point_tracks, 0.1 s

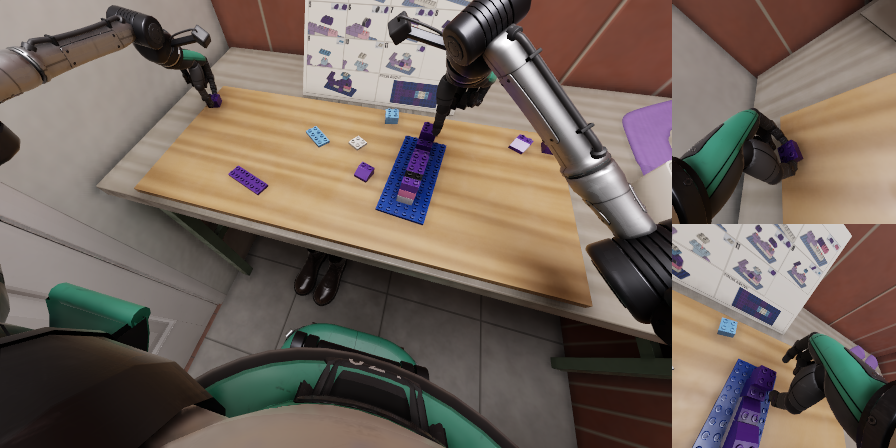R 212 -210 473, 6 49 87, 51 -77 40, 32, tips 14 14 124, 15 79 125, 7 44 69, -10 41 61, -22 40 55. L -339 -351 648, 4 49 87, 2 87 -49, 17, tips 15 -23 125, 15 -67 126, 6 -44 74, -10 -40 66, -21 -39 59. Base. Camera 420, -4 -49 -87
0: (466.6, 50.5, 0.369)
1: (436.9, 125.9, 0.462)
2: (445.4, 110.6, 0.483)
3: (0.014, 0.014, 0.124)
4: (0.015, 0.079, 0.125)
5: (0.007, 0.044, 0.069)
6: (-0.010, 0.041, 0.061)
7: (-0.022, 0.040, 0.055)
10: (185.0, 44.7, 0.543)
11: (209.5, 99.0, 0.639)
12: (212.6, 90.8, 0.657)
13: (0.015, -0.023, 0.125)
14: (0.015, -0.067, 0.126)
15: (0.006, -0.044, 0.074)
16: (-0.010, -0.040, 0.066)
17: (-0.021, -0.039, 0.059)
base: (0.000, 0.000, 0.000)

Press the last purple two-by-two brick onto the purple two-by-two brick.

0: (489.3, 46.3, 0.363)
1: (452.4, 122.8, 0.458)
2: (464.5, 108.9, 0.476)
3: (0.015, 0.015, 0.125)
4: (0.015, 0.080, 0.125)
5: (0.006, 0.044, 0.074)
6: (-0.010, 0.039, 0.064)
7: (-0.021, 0.039, 0.059)
10: (184.0, 35.8, 0.520)
11: (210.2, 91.6, 0.620)
12: (212.1, 86.9, 0.630)
13: (0.017, -0.043, 0.119)
14: (0.018, -0.048, 0.119)
15: (0.006, -0.044, 0.071)
16: (-0.010, -0.040, 0.063)
17: (-0.020, -0.039, 0.056)
